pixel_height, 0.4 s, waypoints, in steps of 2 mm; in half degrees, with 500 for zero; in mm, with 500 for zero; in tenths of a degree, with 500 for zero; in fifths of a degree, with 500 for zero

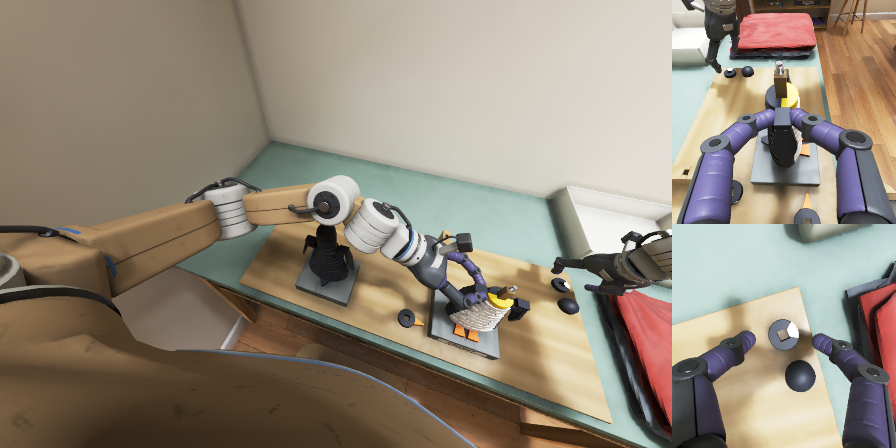R 586 521 232, 21 94 26, 78 0 -63, 53, tips 0 -35 146, 0 34 147. L 255 388 154, 85 45 -26, -29 1 -96, 9, tips 0 12 144, 0 -14 145. Base. Head 20 52. Camera 1360, 0 79 61, 100 0 0

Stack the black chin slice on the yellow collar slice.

R565282407500506499501i500500500 L476289482500500500491t500471482i500542471 B500500500 E499500
